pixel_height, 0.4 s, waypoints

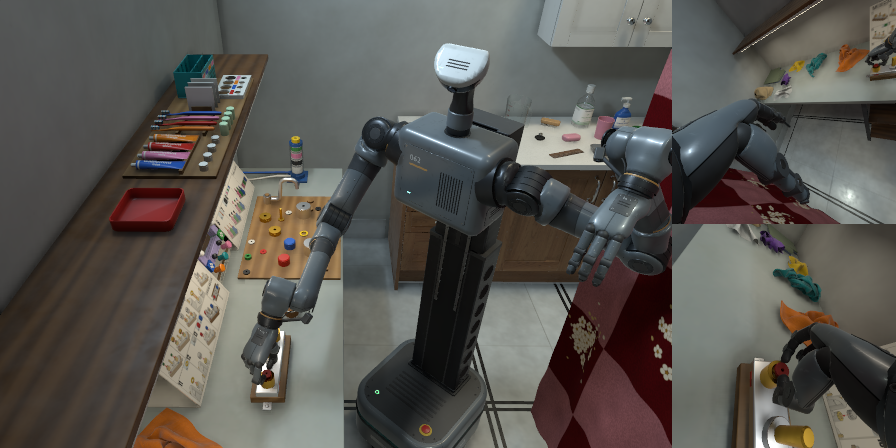R -182 1077 803, 1 100 -1, -52 0 -85, 8, tips 18 29 107, 26 64 109, 6 44 65, -13 42 58. L 486 613 724, 0 100 0, 69 0 72, 96, tips 17 13 122, 29 -106 123, 6 -107 125, -18 -107 121. Base. Camera 1158, 0 60 80, 100 0 0

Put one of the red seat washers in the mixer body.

R264374077500500500492t500503499i500498499m500500500r500499500 L590255545 B500500500
